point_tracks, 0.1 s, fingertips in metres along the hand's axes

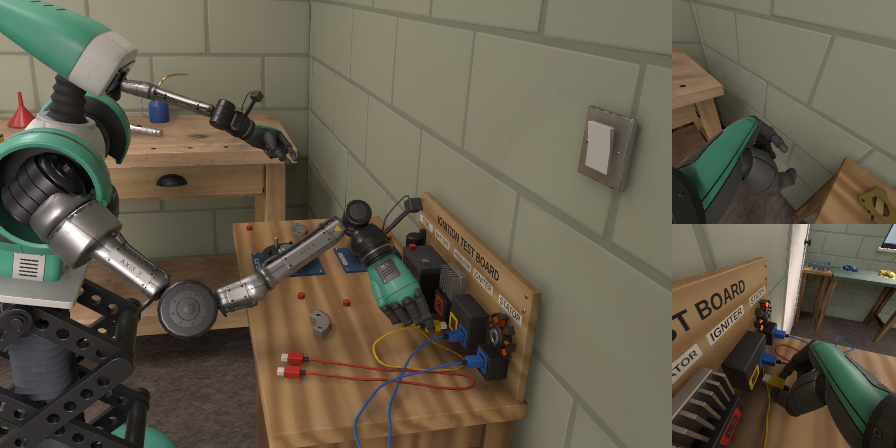R 160 172 1089, 50 79 36, 14 33 -93, 5, tips 18 32 124, 16 60 125, 7 45 62, -10 43 55, -22 42 51. L -125 -179 1721, 65 76 6, -31 33 -89, 15, tips 14 -26 124, 15 -68 125, 7 -43 74, -10 -41 66, -22 -39 60. Base. Camera 598, 3 -93 -36
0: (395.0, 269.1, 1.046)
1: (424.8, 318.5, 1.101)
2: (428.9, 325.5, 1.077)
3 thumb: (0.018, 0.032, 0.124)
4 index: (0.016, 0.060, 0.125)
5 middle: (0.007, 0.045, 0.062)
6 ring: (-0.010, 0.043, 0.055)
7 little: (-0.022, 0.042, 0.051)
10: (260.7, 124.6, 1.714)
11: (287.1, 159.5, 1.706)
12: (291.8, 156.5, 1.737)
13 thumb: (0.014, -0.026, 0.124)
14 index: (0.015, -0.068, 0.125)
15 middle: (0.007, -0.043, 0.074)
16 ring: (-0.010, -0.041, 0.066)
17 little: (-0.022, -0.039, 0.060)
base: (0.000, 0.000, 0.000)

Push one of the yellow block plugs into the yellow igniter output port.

0: (395.6, 269.2, 1.046)
1: (425.5, 319.4, 1.099)
2: (428.8, 324.8, 1.080)
3 thumb: (0.018, 0.043, 0.121)
4 index: (0.017, 0.048, 0.121)
5 middle: (0.007, 0.045, 0.063)
6 ring: (-0.010, 0.043, 0.056)
7 little: (-0.021, 0.041, 0.052)
10: (260.8, 124.6, 1.714)
11: (287.1, 159.5, 1.705)
12: (291.8, 156.5, 1.737)
15 middle: (0.007, -0.044, 0.074)
17 little: (-0.021, -0.039, 0.060)
